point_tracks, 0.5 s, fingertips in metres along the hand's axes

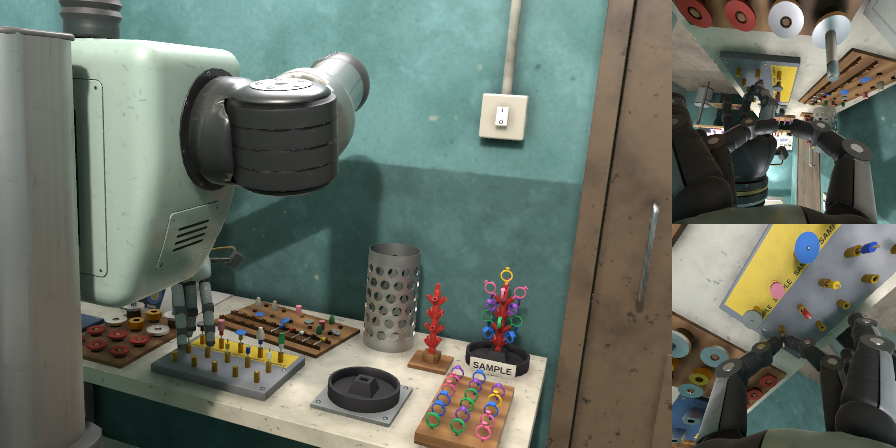R -260 179 1122, -2 99 14, 39 13 -91, 2, tips 0 -12 144, 23 78 145, 0 8 146, -23 78 145. L -308 89 1186, 61 78 -10, 39 -18 90, 12, tips 0 16 129, 23 -102 129, 0 -14 131, -23 -98 134. Base. Camera 500, 5 -97 -22
0: (186.1, 258.0, 1.106)
1: (185.9, 323.5, 1.132)
2: (188.1, 327.0, 1.112)
3 thumb: (0.000, -0.012, 0.144)
4 index: (0.023, 0.078, 0.145)
5 middle: (0.000, 0.008, 0.146)
6 ring: (-0.023, 0.078, 0.145)
10: (131.1, 220.1, 1.199)
11: (173.9, 268.7, 1.201)
12: (163.2, 273.0, 1.172)
13 thumb: (0.000, 0.016, 0.129)
14 index: (0.023, -0.102, 0.129)
15 middle: (0.000, -0.014, 0.131)
16 ring: (-0.023, -0.098, 0.134)
base: (0.000, 0.000, 0.000)

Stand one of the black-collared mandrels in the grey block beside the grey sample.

0: (186.2, 262.7, 1.108)
1: (186.1, 328.2, 1.133)
2: (188.1, 331.5, 1.115)
3 thumb: (0.000, -0.004, 0.141)
5 middle: (0.000, -0.004, 0.141)
10: (131.0, 220.1, 1.199)
11: (173.8, 268.7, 1.201)
12: (163.2, 273.0, 1.172)
14 index: (0.023, -0.102, 0.130)
15 middle: (0.000, -0.014, 0.130)
16 ring: (-0.023, -0.102, 0.129)
